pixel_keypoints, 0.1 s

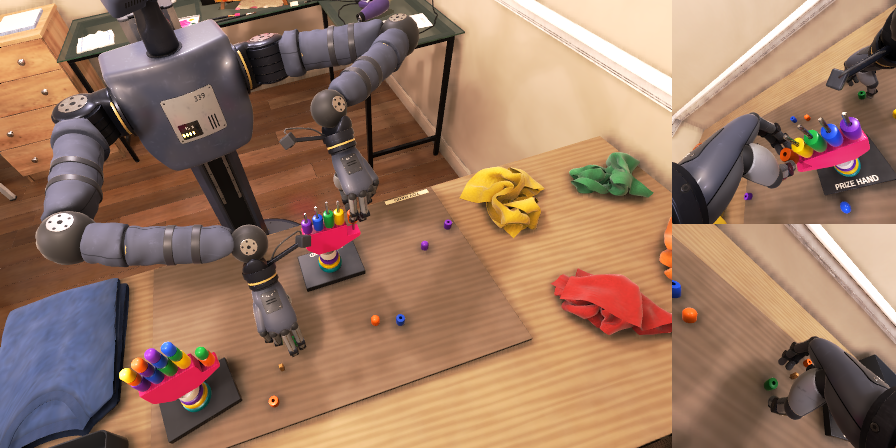R -92 231 798, 12 67 74, 36 66 -66, 50, tips 14 14 124, 24 79 126, 7 79 126, -10 41 66, -22 39 60. L 35 -26 820, 9 67 74, -44 -64 63, 15, tips 15 -31 124, 23 -62 125, 6 -61 124, -10 -43 56, -22 -42 51. Base. Camera 811, -10 -63 -77

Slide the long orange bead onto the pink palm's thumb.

R443618500 L512428521513486513518493525t500488497i499507498m500505498r500500500l500499500
